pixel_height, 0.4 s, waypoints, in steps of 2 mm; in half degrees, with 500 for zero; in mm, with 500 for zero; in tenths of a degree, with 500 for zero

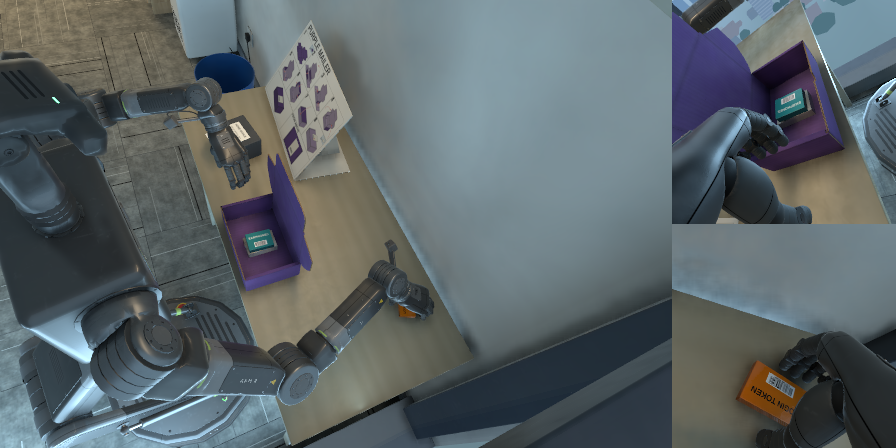R 351 1066 386, 0 100 0, 100 0 -3, 67, tips 15 6 125, 21 88 126, 4 88 125, -13 89 121, -27 89 109. L -166 947 688, 0 100 0, -60 0 80, 67, tips 15 -6 124, 21 -88 125, 4 -88 126, -12 -89 122, -27 -89 109. Base. Camera 1862, 12 86 50, 99 -14 0

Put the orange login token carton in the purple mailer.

R406303398500500500489t500504500i500493500m500492500r500492500l500497500 L226173458500500500499t500501500i500500500m500500500r500500500l500498500 B500500500
